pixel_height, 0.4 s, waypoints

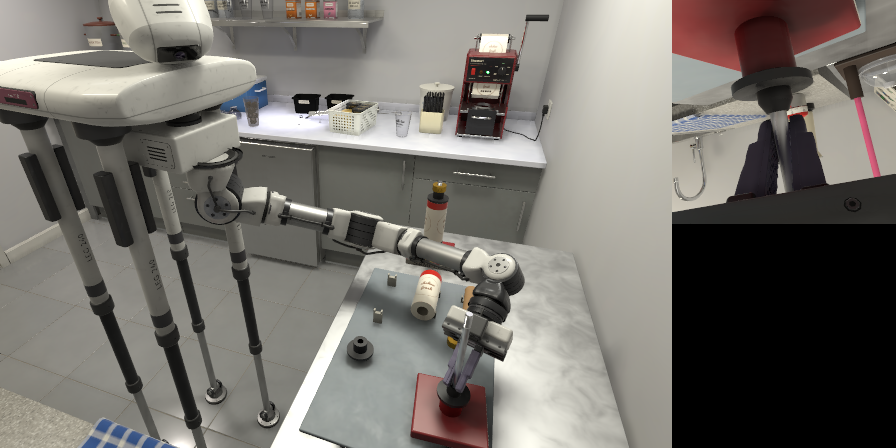R 198 581 453, -53 50 -69, 79 -1 -61, 11. Base. Camera 687, -1 50 86, 100 1 0

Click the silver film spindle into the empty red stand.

R453384096500500500489 B500500500
